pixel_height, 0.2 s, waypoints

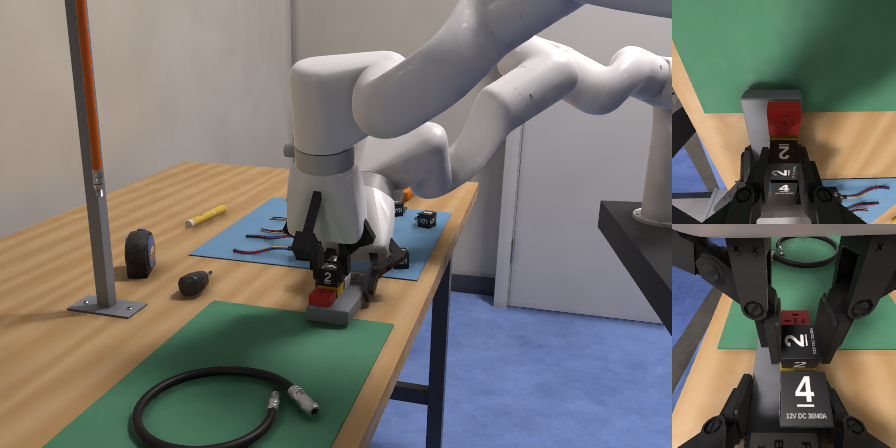R 16 390 956, -23 62 -75, -96 -1 29, 59. L -7 342 916, 4 97 22, -96 -2 29, 27. Camera 415, 0 30 95, 100 0 0

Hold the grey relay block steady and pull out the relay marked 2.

R350297000503500496490 L324252085504500494473
